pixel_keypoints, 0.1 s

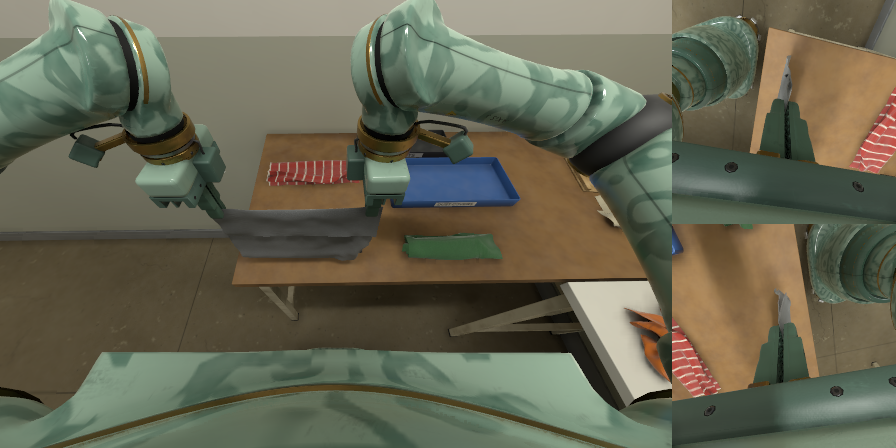R 60 -28 376, 1 56 83, 1 83 -56, 2. L -201 -25 375, 0 56 83, -1 -83 56, 2. Base. Head 0 58. Camera 545, 0 -53 -85

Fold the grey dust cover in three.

R548411485535491482536510469 L336413485379497472376509475 B500500500 E500500
